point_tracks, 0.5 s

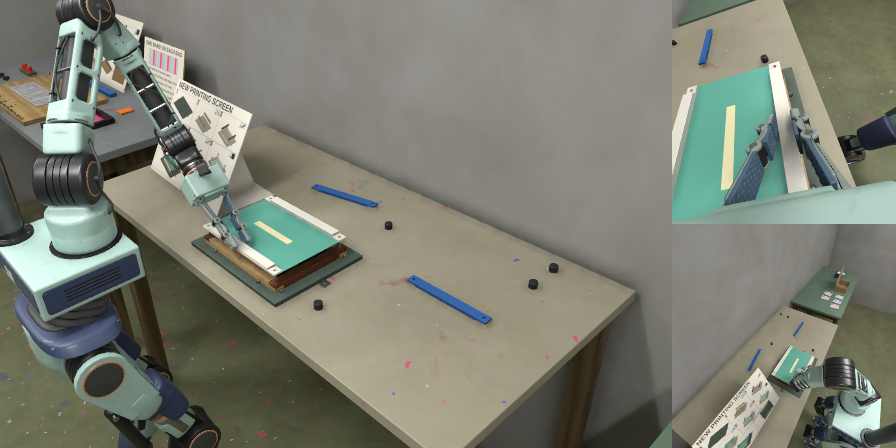R -234 33 1487, 53 84 -14, -74 38 -56, 23. Base. Camera 879, -4 -85 -52
0: (210.9, 195.2, 1.504)
1: (243.8, 233.6, 1.499)
2: (228.9, 240.6, 1.475)
base: (0.000, 0.000, 0.000)

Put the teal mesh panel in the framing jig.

0: (210.9, 199.0, 1.507)
1: (240.1, 239.1, 1.497)
2: (233.1, 242.5, 1.486)
